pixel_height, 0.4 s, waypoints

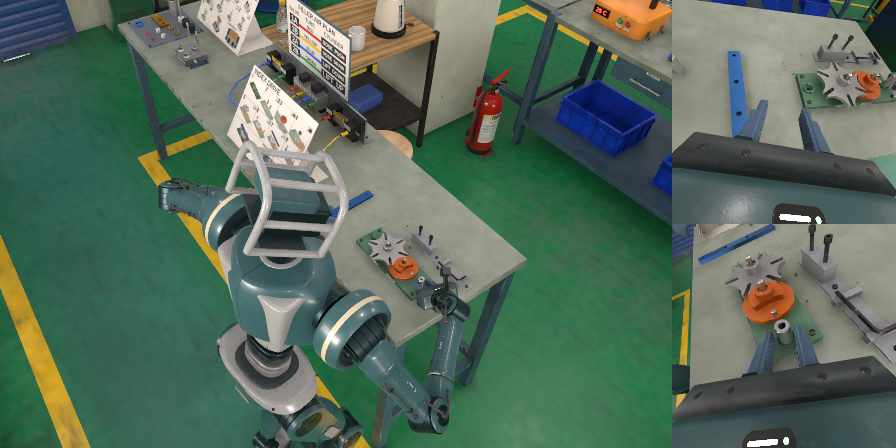R 282 1426 1050, -28 54 79, 94 0 34, 28. L 5 1368 1284, 78 57 25, 30 0 -95, 44. Base. Camera 1467, 1 74 67, 100 -1 0

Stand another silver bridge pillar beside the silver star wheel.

R428282091500499500504 L332184081502455496503 B500500500
